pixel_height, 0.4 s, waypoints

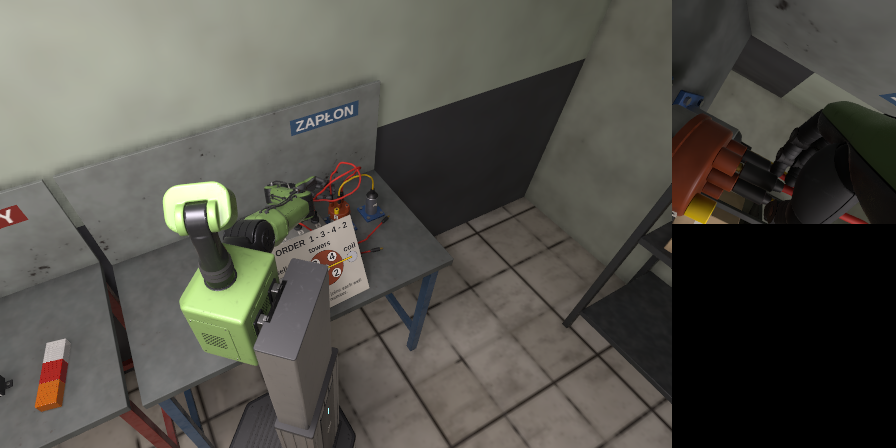R -34 1173 1206, 93 10 -34, 35 -3 94, 22, tips 15 29 124, 24 66 126, 6 66 125, -10 41 65. Base. Camera 1348, -1 75 67, 100 1 0

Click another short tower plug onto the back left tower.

R329193175500500500502t500498500i499501500m500501500r500500500 B500500500
